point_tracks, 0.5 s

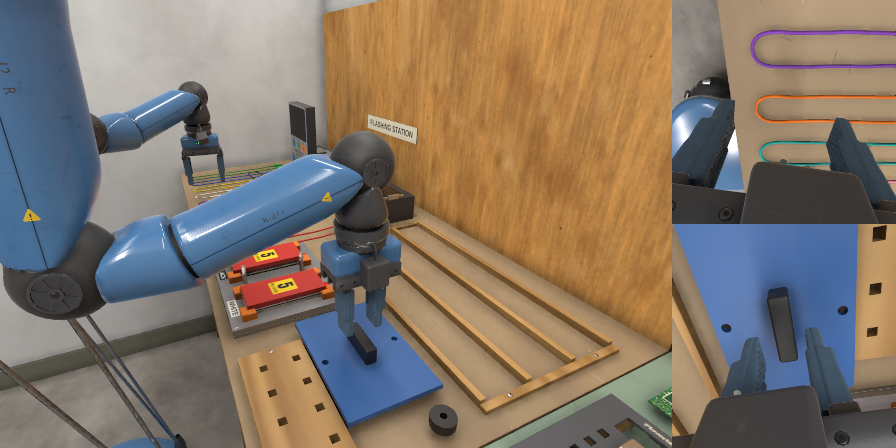R 34 133 536, 1 91 42, -90 19 -38, 35. L -368 -129 1089, 2 91 42, 97 -12 20, 76. Base. Camera 405, -2 -91 -42
0: (360.0, 242.5, 0.485)
1: (375.7, 312.6, 0.547)
2: (341.5, 323.8, 0.526)
10: (198.6, 135.3, 1.038)
11: (223.3, 176.0, 1.098)
12: (188.1, 179.2, 1.079)
base: (0.000, 0.000, 0.000)

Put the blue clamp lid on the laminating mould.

0: (362.9, 246.6, 0.484)
1: (378.9, 317.0, 0.544)
2: (344.1, 327.8, 0.525)
10: (198.6, 135.3, 1.038)
11: (223.3, 176.1, 1.098)
12: (188.2, 179.2, 1.079)
